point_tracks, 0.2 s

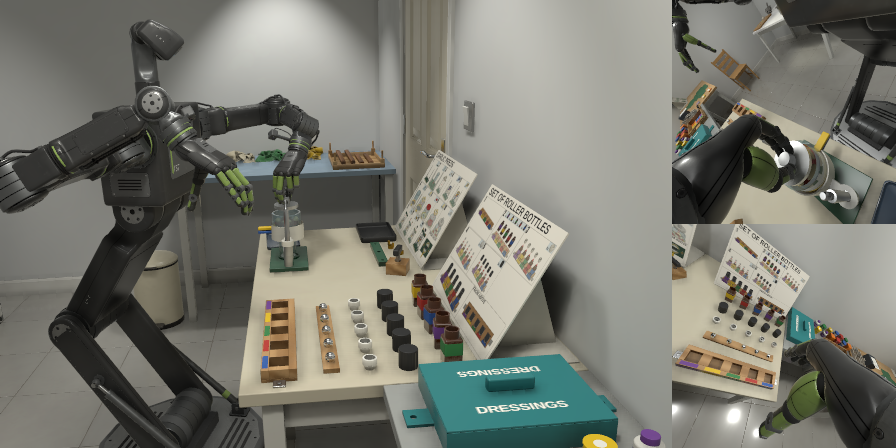R -227 -35 1179, 3 96 28, 98 3 -18, 96, tips 15 -12 123, 21 106 124, 4 106 125, -13 107 122, -28 104 102. L -145 -72 1741, 2 96 28, 43 -26 86, 14, tips 15 -32 124, 24 -60 125, 7 -62 125, -10 -43 55, -22 -42 51. Base. Camera 597, -3 -96 -28
0: (213.5, 143.7, 1.146)
1: (190.6, 204.5, 1.190)
2: (247.1, 205.7, 1.169)
3: (0.015, -0.012, 0.123)
4: (0.021, 0.106, 0.124)
5: (0.004, 0.106, 0.125)
6: (-0.013, 0.107, 0.122)
7: (-0.028, 0.104, 0.102)
10: (282.7, 156.5, 1.708)
11: (287.5, 196.6, 1.756)
12: (281.5, 199.2, 1.726)
13: (0.015, -0.032, 0.124)
14: (0.024, -0.060, 0.125)
15: (0.007, -0.062, 0.125)
16: (-0.010, -0.043, 0.055)
17: (-0.022, -0.042, 0.051)
base: (0.000, 0.000, 0.000)

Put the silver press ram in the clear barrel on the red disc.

0: (213.6, 143.7, 1.146)
1: (190.7, 204.5, 1.190)
2: (247.2, 205.7, 1.169)
10: (282.7, 157.8, 1.710)
11: (286.3, 198.4, 1.751)
12: (282.7, 199.9, 1.734)
13: (0.016, -0.045, 0.120)
14: (0.023, -0.056, 0.123)
15: (0.006, -0.056, 0.122)
